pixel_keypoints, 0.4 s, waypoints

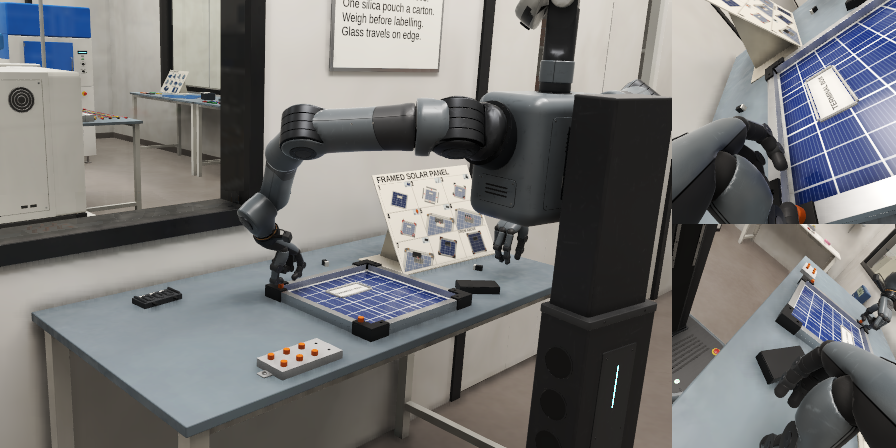R 487 90 1970, -4 97 25, -77 13 -62, 39, tips 17 19 124, 26 75 125, 6 74 125, -13 40 66. L -127 146 1790, -4 97 25, -52 19 -83, 20, tips 18 -21 107, 26 -71 109, 6 -44 74, -13 -40 66. Base. Camera 620, 4 -97 -24

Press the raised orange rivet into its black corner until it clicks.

R676484501680544502665550499t500500500i500499500m500500500r500501499 L450523502444596499455589503t498500501i500501500m500500499r500500499 B500500500
